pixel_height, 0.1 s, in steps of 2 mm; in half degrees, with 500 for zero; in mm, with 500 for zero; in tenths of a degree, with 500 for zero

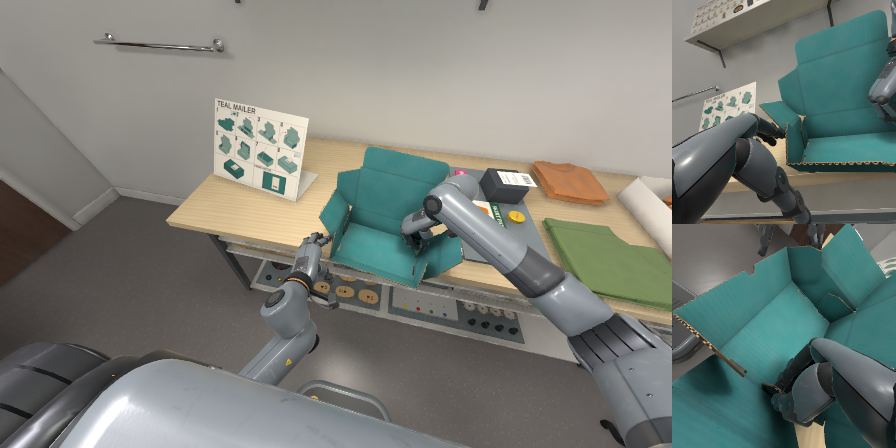R 249 563 399, 34 94 -7, -88 35 32, 0, tips 17 32 122, 23 47 122, 6 48 121, -12 45 119. L -23 538 337, 39 80 47, 14 45 -88, 96, tips 17 11 122, 29 -105 124, 6 -105 125, -18 -106 121. Base. Camera 1407, 0 76 65, 100 0 0

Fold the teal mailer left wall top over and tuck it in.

R416246419498500497500t504536483i499482489m500494498r500499499 L327257436500501500500t500499501i501496499m500500500r500501500 B500500500
